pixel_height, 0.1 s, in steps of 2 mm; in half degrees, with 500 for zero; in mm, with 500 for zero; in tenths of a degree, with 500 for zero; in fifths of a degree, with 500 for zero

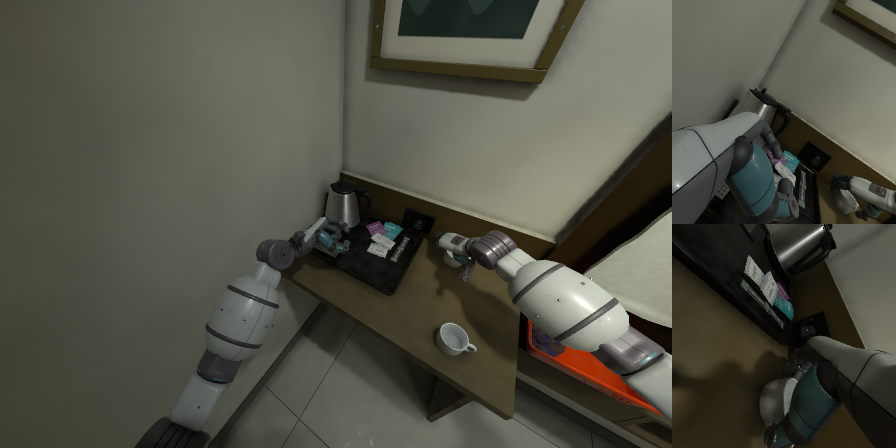R 444 659 553, 43 86 26, -51 -1 86, 86, tips 22 5 153, 30 111 155, 6 112 154. L 43 535 525, 91 41 4, 1 7 -100, 20, tips 25 -30 134, 26 -86 135, 9 -54 92. Base. Head 2 42. Camera 1471, 0 67 74, 100 0 0

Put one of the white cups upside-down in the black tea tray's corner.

R452255406500500500501t500500500i500500500m500500500 L345232474488503467500t500500500i500500500m500500500 B500500500
